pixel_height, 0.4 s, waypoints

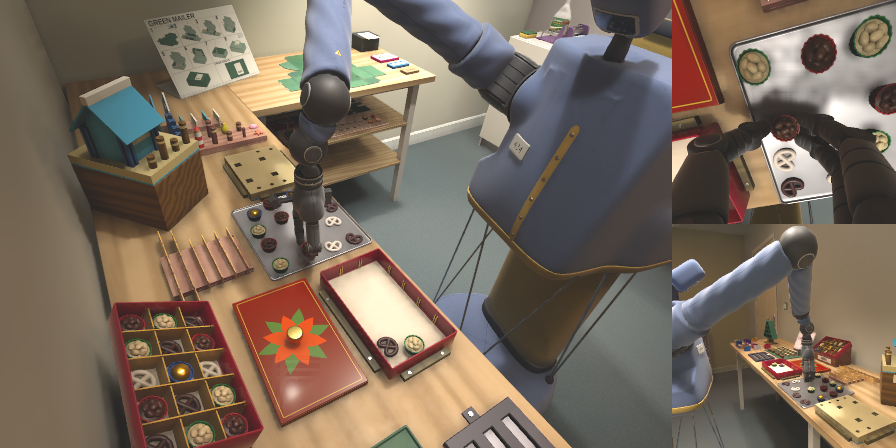R -34 644 675, 0 100 0, -24 0 97, 31, tips 0 -28 177, 15 25 178, -15 26 178. Base. Camera 674, 3 65 76, 100 -5 0

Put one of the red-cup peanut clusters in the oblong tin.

R308234063500500500485t500505499i500497499m500495499 B500500500
